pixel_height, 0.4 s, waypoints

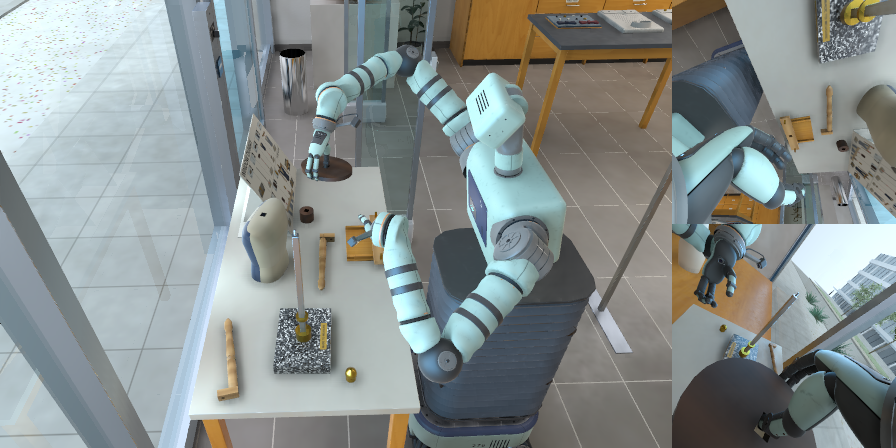R -52 768 1148, 2 100 -3, -49 -1 -87, 43, tips 13 11 104, 18 66 105, 4 66 105. L 67 807 970, -45 11 89, -45 -89 -12, 30, tips 13 -18 104, 18 -61 105, 3 -61 105. Base. Camera 1142, -1 64 77, 100 1 0

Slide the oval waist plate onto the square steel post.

R319170392503498502485t501516498i500488498m500494499 L354199367489495532499t500500500i500501500m500500500 B500500500
